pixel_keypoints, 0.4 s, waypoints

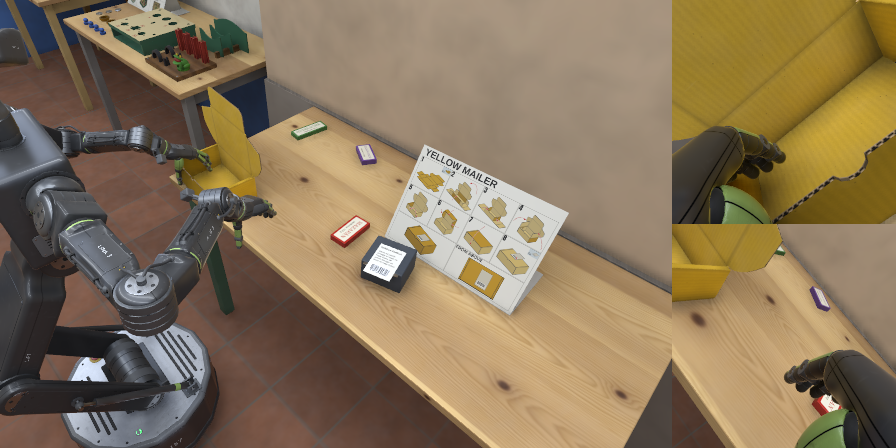R -223 11 1216, 4 67 74, 39 -69 61, 96, tips 15 -12 123, 21 106 124, 4 106 125, -12 107 121, -27 103 103. L -482 -168 1582, 10 67 74, -81 49 -33, 93, tips 15 7 124, 21 -101 125, 4 -101 125, -12 -101 121, -28 -101 104. Base. Camera 1808, 0 -72 -69

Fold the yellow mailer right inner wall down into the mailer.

R406456500t500500500i500500500m500500500r500500500l500502500 L344373488340427487373403490t500501500m500501500r500501500l500500500 B500500500
